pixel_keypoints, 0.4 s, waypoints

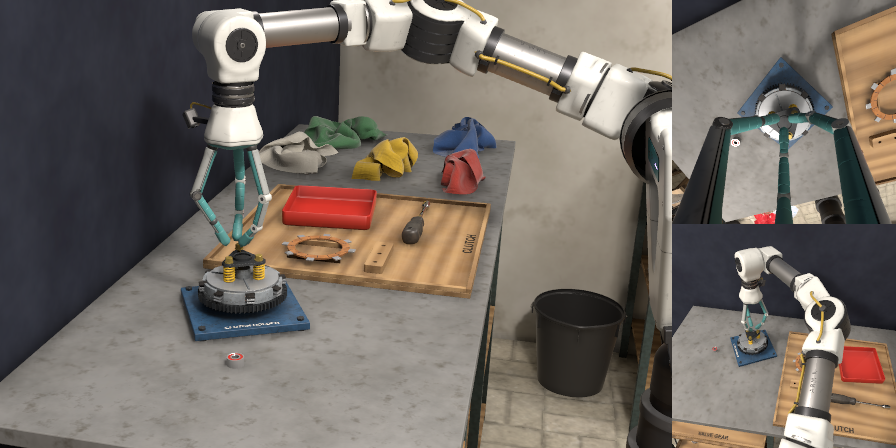R -151 19 1382, -2 94 33, 89 -13 43, 15, tips 0 -14 199, 12 7 199, -12 7 199. Base. Camera 609, 2 -94 -34

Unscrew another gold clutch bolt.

R393408486386522498401529475t500500500i500500500m501500500
